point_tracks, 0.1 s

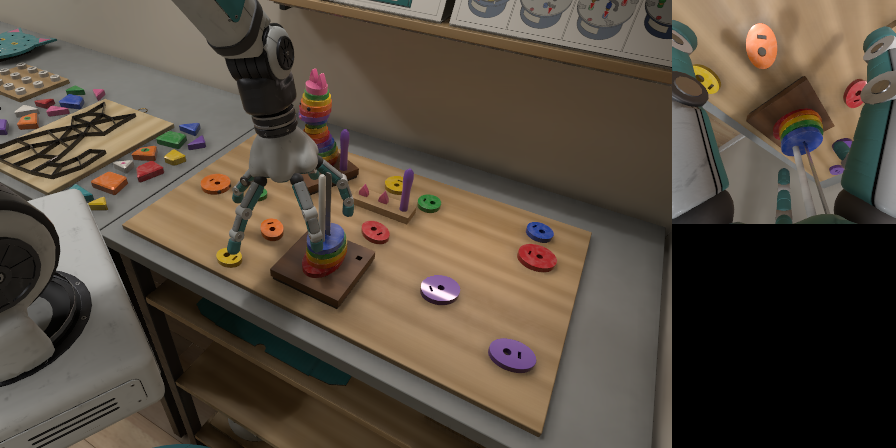R -60 -10 733, 15 82 56, 86 18 -49, 158, tips 0 -118 127, 109 -36 131, 46 63 147, -46 63 147, -109 -36 131. Base. Camera 570, 3 -76 -65
0: (280.6, 147.4, 0.666)
1: (253.1, 207.7, 0.777)
2: (346.3, 227.1, 0.690)
3: (0.000, -0.118, 0.127)
4: (0.109, -0.036, 0.131)
5: (0.046, 0.063, 0.147)
6: (-0.046, 0.063, 0.147)
7: (-0.109, -0.036, 0.131)
base: (0.000, 0.000, 0.000)

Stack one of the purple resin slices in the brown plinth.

0: (286.3, 128.9, 0.630)
1: (254.2, 196.1, 0.737)
2: (357.3, 211.2, 0.659)
4: (0.111, -0.036, 0.129)
5: (0.046, 0.062, 0.147)
7: (-0.111, -0.036, 0.129)
